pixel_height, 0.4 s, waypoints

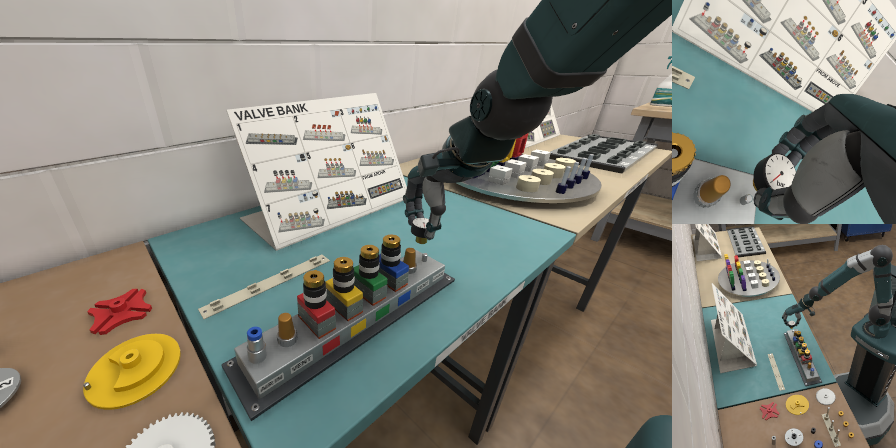R 141 255 467, 0 100 1, -26 -1 97, 33, tips 15 22 124, 21 70 125, 4 70 125. Base. Camera 360, -1 47 88, 100 2 0

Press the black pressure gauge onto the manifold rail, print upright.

R426227102499500500485t501516496i499491498m500494498 B499500500
